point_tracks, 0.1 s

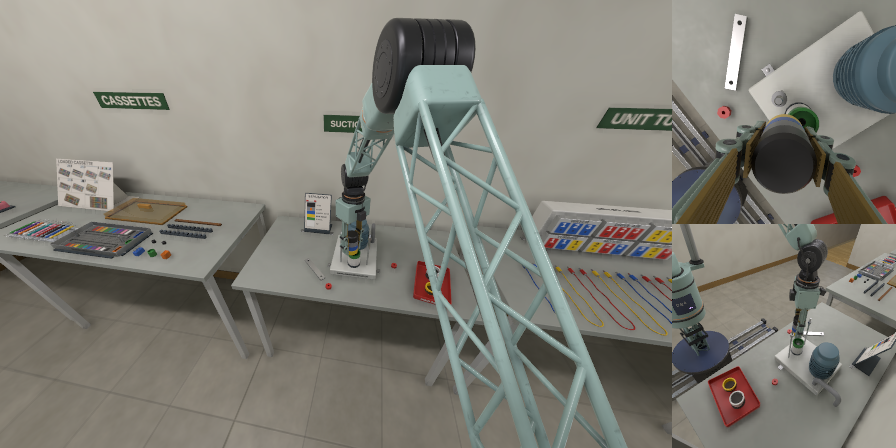R 70 100 1007, 1 82 57, 78 -36 51, 56. Camera 834, 0 -81 -58
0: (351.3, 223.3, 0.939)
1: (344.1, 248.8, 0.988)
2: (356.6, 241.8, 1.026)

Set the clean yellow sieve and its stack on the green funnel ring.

0: (354.7, 222.4, 0.961)
1: (348.0, 246.7, 1.014)
2: (358.6, 240.8, 1.048)
